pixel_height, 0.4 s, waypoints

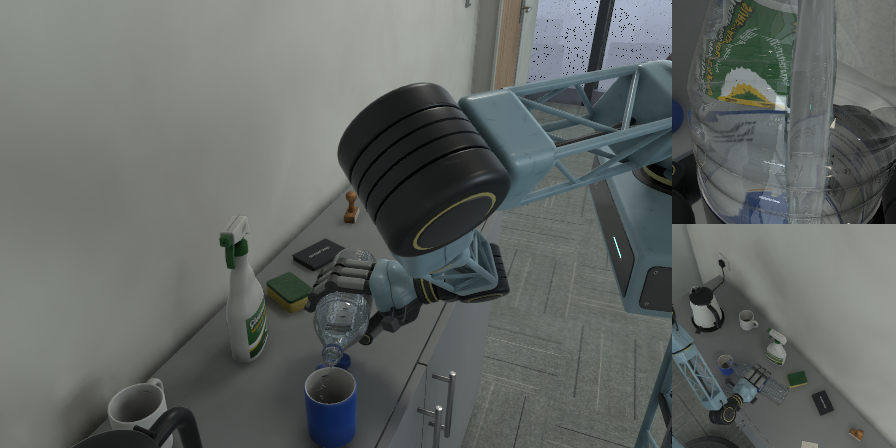R -32 611 810, -90 38 20, -36 -92 15, 44, tips 0 -39 175, 30 28 177, 0 29 177, -30 31 178. Camera 706, -1 48 88, 100 3 0

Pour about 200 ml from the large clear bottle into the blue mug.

R327306100503501498485t500525494i500491499m500490498r500489498
